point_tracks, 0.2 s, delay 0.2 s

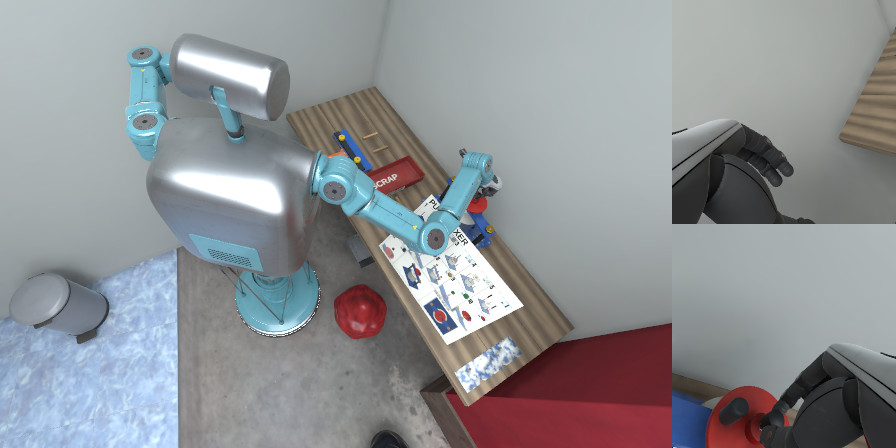R 511 -102 1112, -6 46 89, 100 0 7, 5, tips 15 33 124, 16 59 125, 7 45 63. L -289 -434 1137, -8 43 90, 7 90 -43, 46, tips 16 -16 125, 22 -77 125, 4 -77 125. Base. Camera 1107, 8 -46 -88
0: (495.6, 174.1, 1.005)
1: (475.0, 194.3, 1.111)
2: (481.6, 194.3, 1.113)
3: (0.015, 0.033, 0.124)
4: (0.016, 0.059, 0.125)
5: (0.007, 0.045, 0.063)
10: (250.2, 76.0, 1.029)
11: (255.4, 110.9, 1.123)
12: (256.1, 97.5, 1.151)
13: (0.016, -0.016, 0.125)
14: (0.022, -0.077, 0.125)
15: (0.004, -0.077, 0.125)
base: (0.000, 0.000, 0.000)

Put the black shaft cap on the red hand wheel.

0: (494.0, 175.9, 1.014)
1: (474.3, 195.7, 1.120)
2: (479.7, 195.7, 1.121)
3: (0.016, 0.043, 0.121)
4: (0.017, 0.050, 0.122)
10: (250.2, 76.0, 1.029)
11: (255.3, 110.9, 1.123)
12: (256.1, 97.5, 1.152)
13: (0.015, -0.016, 0.125)
15: (0.004, -0.078, 0.125)
